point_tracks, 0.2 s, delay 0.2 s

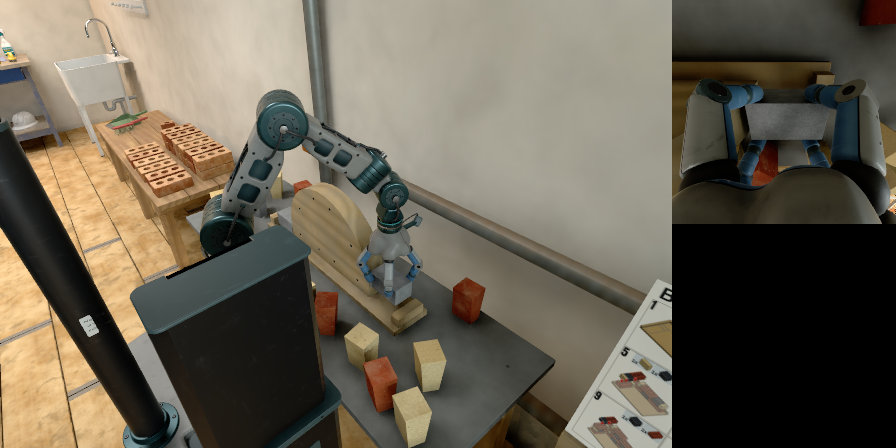R 139 139 1053, 7 83 56, -14 56 -82, 80, tips 0 -49 156, 49 0 157, 0 50 157, -50 0 157. Base. Camera 821, -7 -83 -56
0: (388.6, 239.3, 0.987)
1: (388.9, 264.1, 1.094)
2: (387.6, 289.7, 1.012)
3: (0.000, -0.049, 0.156)
4: (0.049, 0.000, 0.157)
5: (0.000, 0.050, 0.157)
6: (-0.050, 0.000, 0.157)
base: (0.000, 0.000, 0.000)

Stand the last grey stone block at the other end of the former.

0: (387.5, 246.5, 1.001)
1: (387.9, 272.0, 1.103)
2: (386.7, 294.0, 1.033)
3: (0.000, -0.018, 0.146)
4: (0.003, 0.000, 0.138)
5: (0.000, 0.004, 0.138)
6: (-0.003, 0.000, 0.138)
